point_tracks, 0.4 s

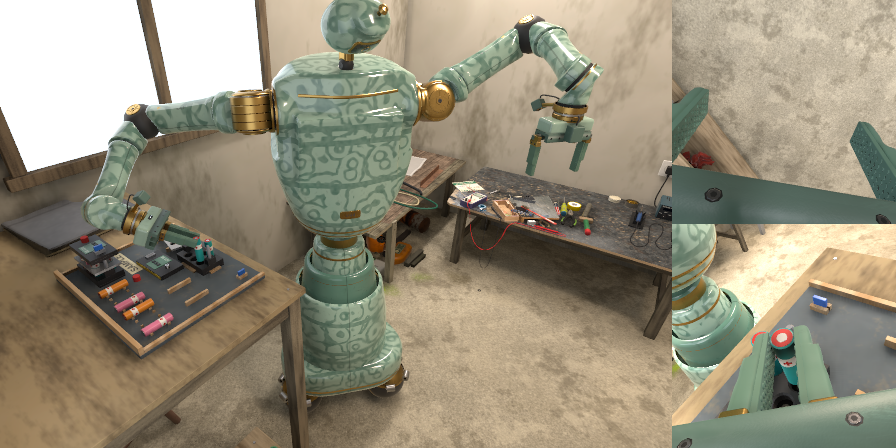R -351 38 992, 91 32 27, 8 51 -86, 17. L 524 -136 976, 0 86 50, 98 -11 17, 110. Base. Camera 629, 0 -86 -50
0: (141.3, 222.9, 0.959)
1: (193.7, 234.7, 1.008)
2: (190.3, 242.8, 0.976)
10: (565.9, 117.4, 0.916)
11: (575.4, 164.7, 0.987)
12: (527.7, 169.0, 0.965)
base: (0.000, 0.000, 0.000)

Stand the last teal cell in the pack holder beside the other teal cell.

0: (141.3, 223.8, 0.961)
1: (192.7, 237.9, 1.002)
2: (190.8, 242.4, 0.984)
10: (566.0, 117.5, 0.916)
11: (575.5, 164.7, 0.987)
12: (527.7, 169.1, 0.965)
